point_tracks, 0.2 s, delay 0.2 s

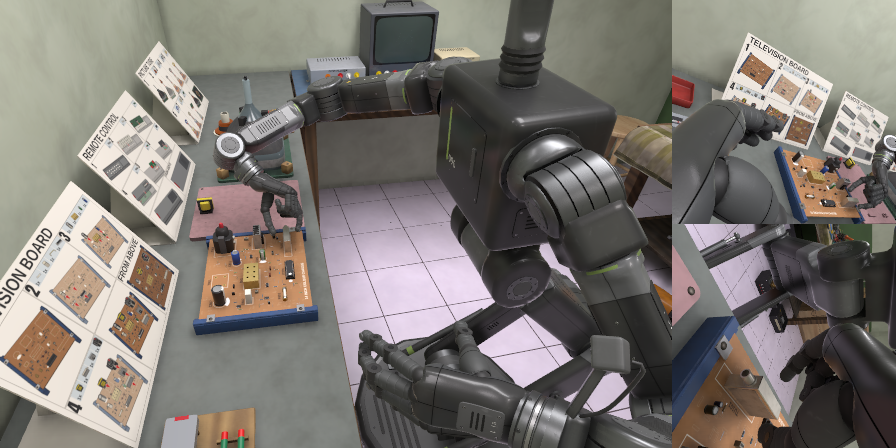R -122 9 1023, 14 99 -1, 99 -14 10, 27, tips 15 18 125, 15 77 126, 7 43 70, -10 41 62, -22 40 56. L 93 131 500, -23 -34 91, 97 -8 22, 96, tips 15 12 123, 21 -106 124, 4 -106 125, -13 -107 122, -28 -104 102. Base. Camera 685, -1 -80 -60
0: (277.0, 177.3, 1.024)
1: (274.1, 228.3, 1.021)
2: (293.7, 225.6, 1.025)
3: (0.015, 0.018, 0.125)
4: (0.015, 0.077, 0.126)
5: (0.007, 0.043, 0.070)
6: (-0.010, 0.041, 0.062)
7: (-0.022, 0.040, 0.056)
10: (467.4, 411.4, 0.391)
11: (459.8, 328.3, 0.513)
12: (367.2, 342.2, 0.488)
13: (0.015, 0.012, 0.123)
14: (0.021, -0.106, 0.124)
15: (0.004, -0.106, 0.125)
16: (-0.013, -0.107, 0.122)
17: (-0.028, -0.104, 0.102)
base: (0.000, 0.000, 0.000)

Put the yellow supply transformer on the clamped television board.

0: (267.9, 162.2, 1.044)
1: (253.8, 210.5, 1.045)
2: (274.1, 211.9, 1.036)
3: (0.015, 0.016, 0.125)
4: (0.015, 0.079, 0.125)
5: (0.006, 0.044, 0.073)
6: (-0.010, 0.041, 0.064)
7: (-0.022, 0.040, 0.058)
